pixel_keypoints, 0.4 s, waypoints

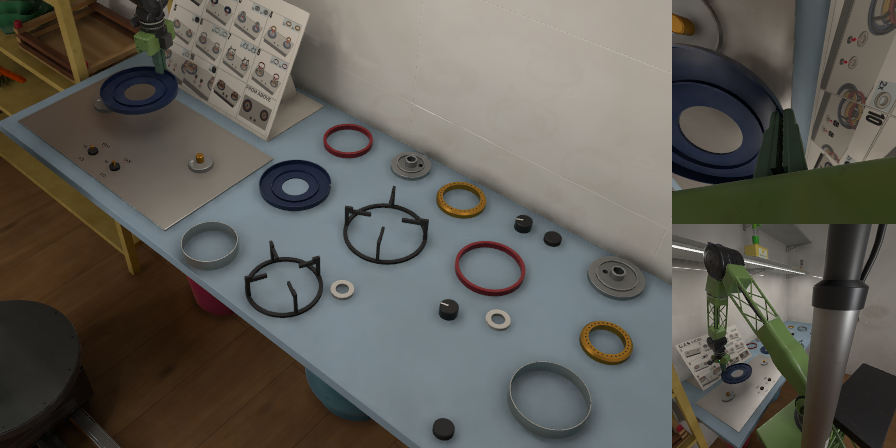R -479 -414 2035, 0 72 69, 46 -62 64, 2. Base. Camera 2077, 0 -72 -70

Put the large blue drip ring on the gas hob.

R319216499325277500328273498 B477554547
